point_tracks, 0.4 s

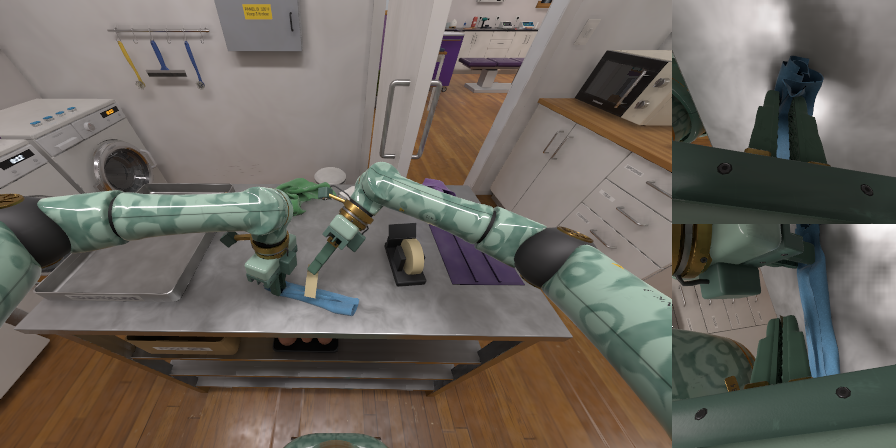R -43 89 465, -61 79 12, 16 -2 99, 2. L -130 142 507, -5 79 61, 36 -55 75, 11. Base. Head 0 45. Camera 477, 0 -71 -71
0: (349.8, 220.4, 0.451)
1: (313.0, 267.0, 0.455)
2: (315.6, 264.8, 0.476)
10: (271.0, 247.3, 0.434)
11: (281.1, 280.8, 0.519)
12: (273.6, 291.1, 0.496)
base: (0.000, 0.000, 0.000)
head: (0.000, 0.786)

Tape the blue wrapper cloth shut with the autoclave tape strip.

0: (348.1, 226.4, 0.435)
1: (311.5, 273.5, 0.451)
2: (314.5, 269.6, 0.473)
10: (271.2, 247.8, 0.435)
11: (281.2, 281.1, 0.520)
12: (273.7, 291.4, 0.497)
head: (-0.001, 0.786)
